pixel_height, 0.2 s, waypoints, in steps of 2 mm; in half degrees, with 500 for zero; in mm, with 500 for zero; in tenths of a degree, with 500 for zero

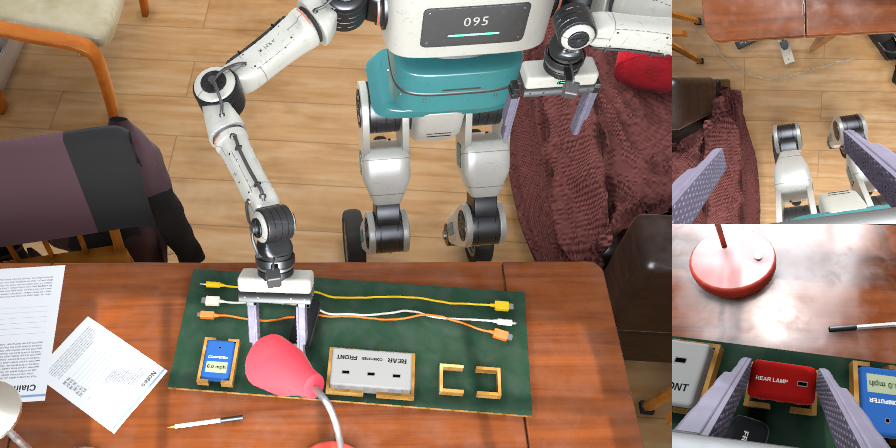R -110 1295 589, 1 81 -59, -99 7 8, 71. L 395 1127 992, 0 100 0, -100 0 -9, 128. Base. Camera 2113, 0 83 56, 100 0 0

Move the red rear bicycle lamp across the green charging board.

R278355407501500499490 L540128493 B500500500
